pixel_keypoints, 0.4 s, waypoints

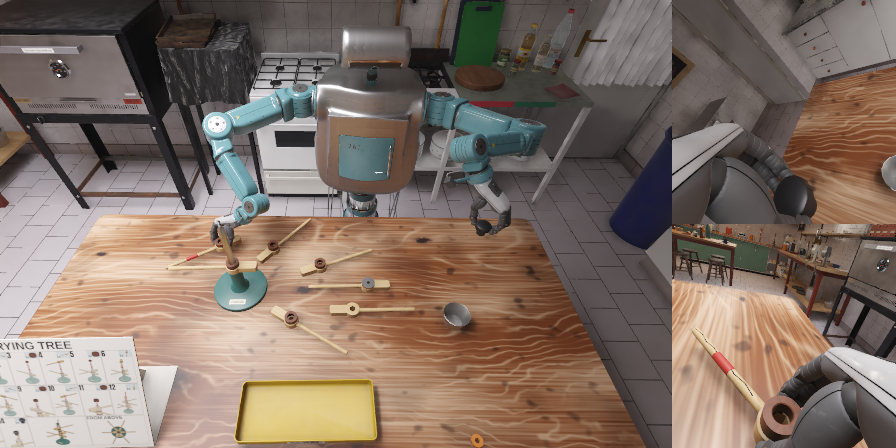R -405 71 1235, -26 88 39, -83 -41 37, 36, tips 15 21 124, 21 71 125, 4 72 125. L 400 4 945, 0 69 72, -81 -43 40, 33, tips 15 -22 124, 21 -71 125, 4 -68 125. Base. Camera 979, 0 -69 -73

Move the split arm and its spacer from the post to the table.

R391487507390536509382527505t499515497i500490498m500495499 L661451500640496497653505503t501480495i499514497m500504499 B500500500
